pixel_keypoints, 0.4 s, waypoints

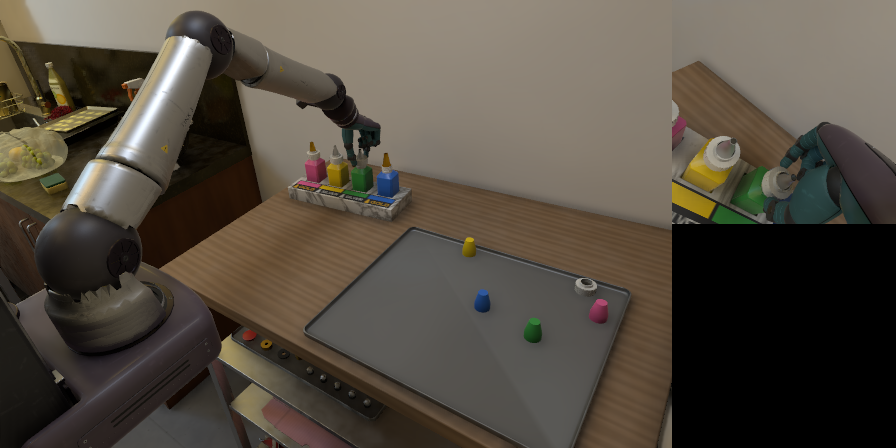R 62 -171 1204, 13 84 53, 58 -50 65, 23, tips 16 21 124, 15 73 126, 6 45 69, -10 42 62, -22 40 56. Base. Camera 627, -11 -84 -53

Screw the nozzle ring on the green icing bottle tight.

R518332500520402504527396496t480511500i519489500m500500500r500500500l500500500 B500500500
